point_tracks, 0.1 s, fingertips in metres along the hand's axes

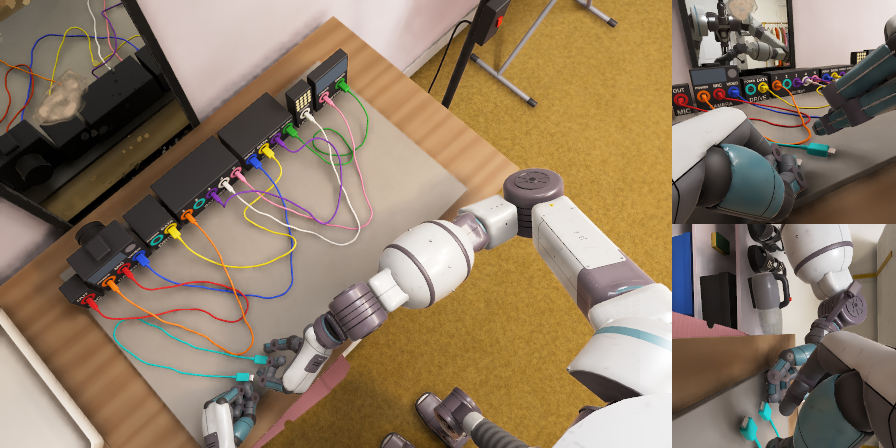R -140 281 989, -75 4 66, -24 91 -33, 14, tips 21 34 154, 23 83 155, 9 54 93. L -191 370 1038, 29 -21 94, 53 85 3, 0, tips 47 -81 126, 29 -55 81, 8 -49 80. Base. Camera 1095, 0 -31 -95
0: (308.0, 369.1, 0.909)
1: (269.0, 351.6, 0.994)
2: (264.2, 368.4, 0.983)
3 thumb: (0.021, 0.034, 0.154)
4 index: (0.023, 0.083, 0.155)
5 middle: (0.009, 0.054, 0.093)
10: (217.8, 428.4, 0.926)
11: (249.0, 398.6, 1.038)
12: (244.1, 390.8, 1.037)
13 thumb: (0.047, -0.081, 0.126)
14 index: (0.029, -0.055, 0.081)
15 middle: (0.008, -0.049, 0.080)
base: (0.000, 0.000, 0.000)

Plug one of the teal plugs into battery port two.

0: (306.0, 366.5, 0.916)
1: (266.5, 351.5, 1.000)
2: (262.5, 368.4, 0.989)
3 thumb: (0.022, 0.034, 0.154)
4 index: (0.023, 0.082, 0.155)
5 middle: (0.009, 0.054, 0.092)
10: (219.2, 429.2, 0.936)
11: (250.3, 399.2, 1.048)
12: (245.4, 391.5, 1.047)
13 thumb: (0.041, -0.079, 0.128)
15 middle: (0.008, -0.048, 0.080)
